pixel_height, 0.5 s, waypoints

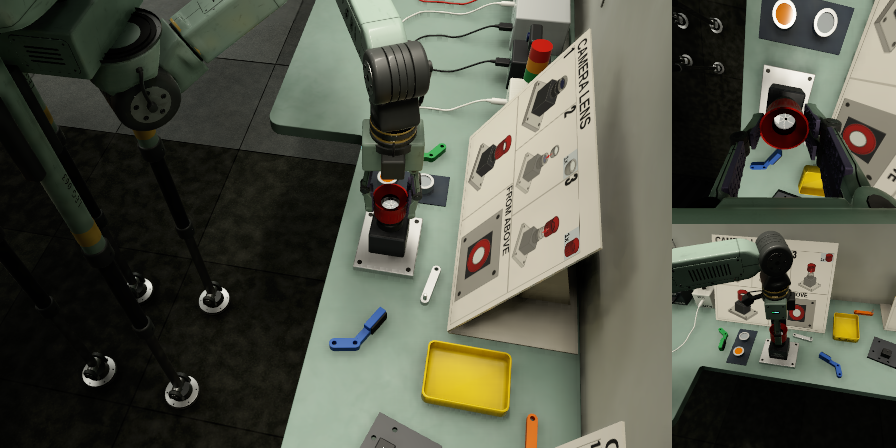R 53 746 610, 0 100 0, 100 0 -4, 50. Base. Camera 866, -3 80 61, 100 4 0

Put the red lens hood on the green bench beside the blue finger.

R379195160500533500490 B500500500
